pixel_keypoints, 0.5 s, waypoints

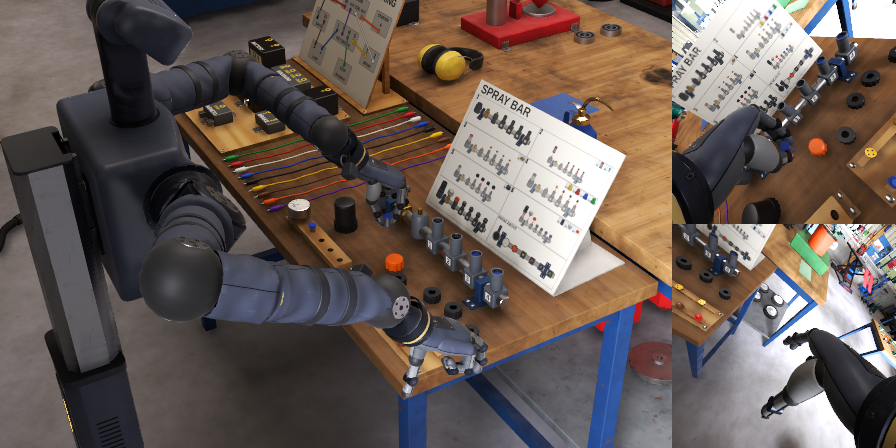R 159 228 1394, 5 83 55, 89 -29 35, 96, tips 15 -12 123, 24 105 124, 6 106 125, -10 40 66, -22 39 59. L 105 -15 1868, 6 83 55, -98 15 -11, 5, tips 15 -35 124, 23 -54 125, 6 -54 125, -10 -41 59, -22 -40 54. Base. Camera 1985, -5 -83 -55

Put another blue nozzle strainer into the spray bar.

R605632500t500500500i499500500m500500500r500500500l500500500 L606412472602491474610490472t501495498i499504499m500503499r500500500l500500500 B500500500
